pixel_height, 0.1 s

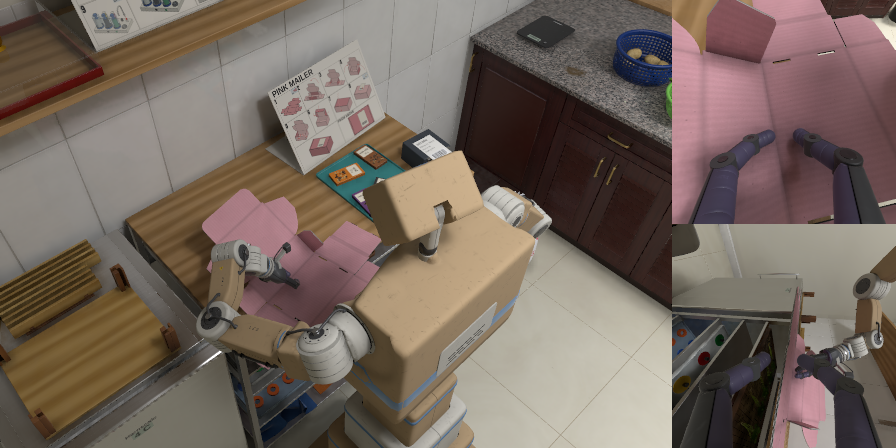R 104 1480 1015, -94 17 -28, -16 -99 -5, 30, tips 0 -24 146, 0 23 147. L -127 1459 1097, 40 83 40, 70 0 -71, 20, tips 0 18 146, 0 -18 147. Base. Camera 1484, 0 75 67, 100 0 0

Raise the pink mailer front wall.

R359305005500500499500t500499499i500500500 L290278016500500500501t500500500i500500500 B500500500
